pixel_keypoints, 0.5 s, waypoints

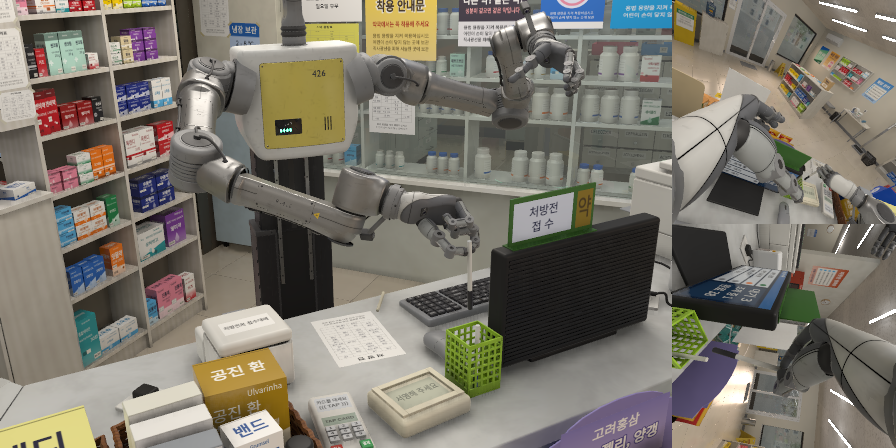R 233 48 1177, 50 67 -55, 86 -34 38, 0, tips 18 42 122, 19 60 123, 7 48 69, -11 45 62. L 427 -306 1406, -58 66 -48, -76 -23 61, 104, tips 9 10 133, 25 -112 135, 7 -113 135, -11 -113 131. Camera 732, -4 -94 -34

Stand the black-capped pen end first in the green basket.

R588545517624619527632612528t501504498i501496498m500500501r500499501 L725236500674277500730286500
